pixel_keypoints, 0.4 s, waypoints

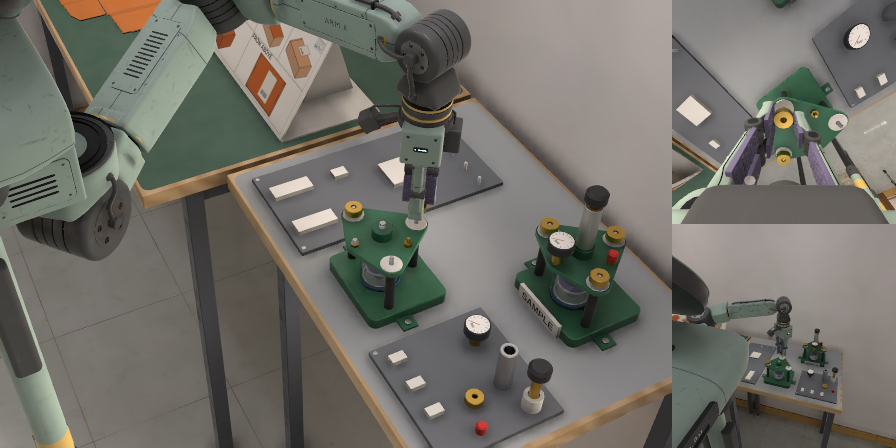R 111 -33 1288, -1 72 69, -18 68 -71, 23. Base. Camera 1005, 1 -72 -69

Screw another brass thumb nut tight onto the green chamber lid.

R586367506581456504578484507
